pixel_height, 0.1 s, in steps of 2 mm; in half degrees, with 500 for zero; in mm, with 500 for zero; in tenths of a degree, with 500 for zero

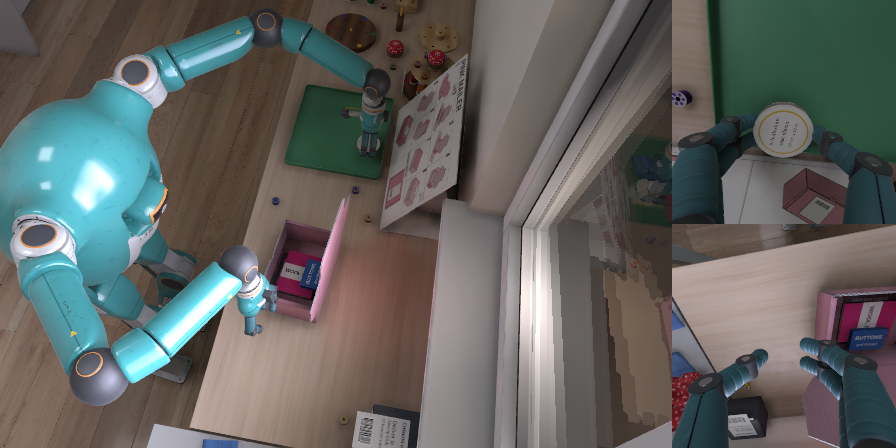R -116 1257 512, 13 99 -3, 28 -1 96, 34, tips 0 -26 145, 12 25 147, -12 25 146. L 137 1366 1081, 0 100 0, 10 0 99, 56, tips 0 38 145, 12 -35 146, -12 -36 147. Base. Camera 2234, 3 86 51, 100 -3 0

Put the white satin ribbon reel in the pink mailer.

R262316489500500500499t500500500i500501500m500500500 L368139441500500500483t500490499i500508499m500507498 B500500500
